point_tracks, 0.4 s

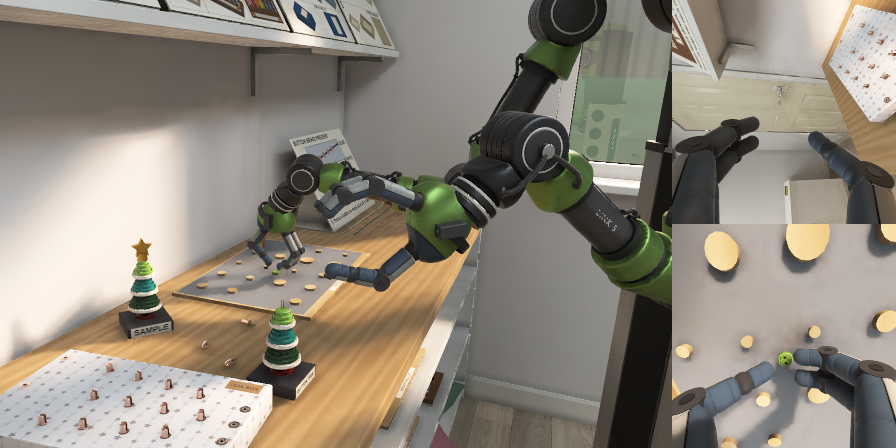R -139 99 1290, -4 96 26, 92 13 -36, 18, tips 0 -18 129, 12 17 131, -12 17 130. L 0 16 596, -96 16 -22, 9 95 29, 53, tips 0 35 145, 12 -35 146, -12 -35 146. Base. Camera 1265, 4 -96 -26
0: (275.2, 215.7, 1.258)
1: (267.3, 264.8, 1.297)
2: (282.1, 267.5, 1.283)
3: (0.000, -0.018, 0.129)
4: (0.012, 0.017, 0.131)
5: (-0.012, 0.017, 0.130)
10: (438.6, 220.0, 0.623)
11: (337.7, 269.8, 0.606)
12: (331.5, 205.0, 0.585)
13: (0.000, 0.035, 0.145)
14: (0.012, -0.035, 0.146)
15: (-0.012, -0.035, 0.146)
base: (0.000, 0.000, 0.000)

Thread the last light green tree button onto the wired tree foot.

0: (274.8, 218.0, 1.259)
1: (267.0, 267.1, 1.297)
2: (281.8, 269.8, 1.283)
3: (0.000, -0.019, 0.129)
4: (0.012, 0.017, 0.130)
5: (-0.012, 0.016, 0.130)
10: (438.4, 220.1, 0.623)
11: (337.6, 270.1, 0.606)
12: (331.3, 205.0, 0.585)
13: (0.000, 0.036, 0.145)
14: (0.012, -0.034, 0.146)
15: (-0.012, -0.034, 0.146)
